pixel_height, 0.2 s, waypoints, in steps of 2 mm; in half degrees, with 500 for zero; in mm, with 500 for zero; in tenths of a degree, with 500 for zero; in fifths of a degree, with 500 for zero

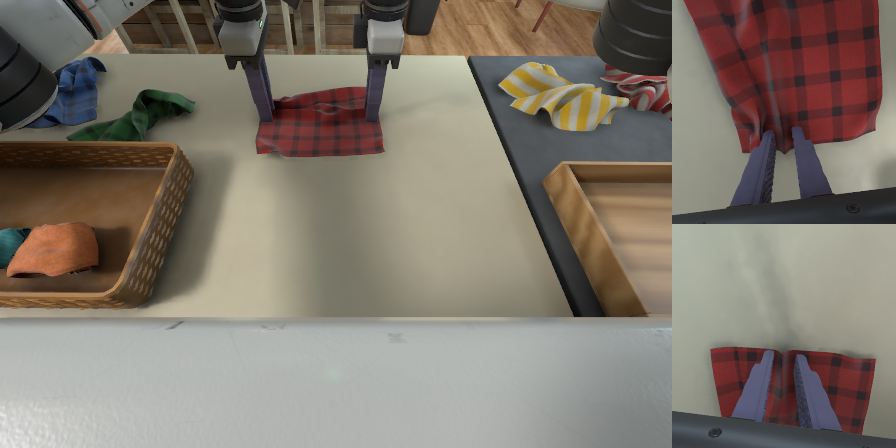R 72 352 472, 0 100 0, -1 0 -100, 25. L -140 352 470, 0 100 0, 0 0 -100, 21. Base. Head 0 60. Camera 1146, 0 86 50, 100 0 0

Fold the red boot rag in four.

R370109396500499500496 L266110395500501500499 B500500500
